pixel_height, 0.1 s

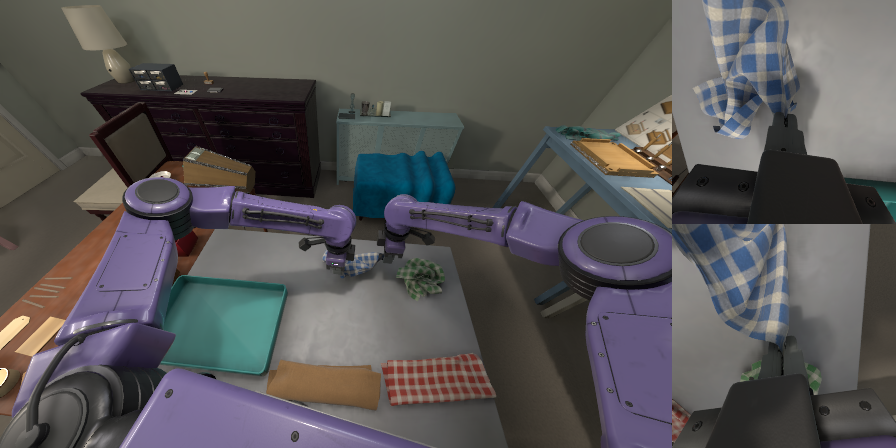R 164 602 390, 0 100 0, 11 0 99, 7. L 6 601 349, 1 100 0, -15 0 -99, 2. Base. Camera 670, 0 75 66, 100 0 0

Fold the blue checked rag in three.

R387250110500501500501 L334259110500500500498 B500500500
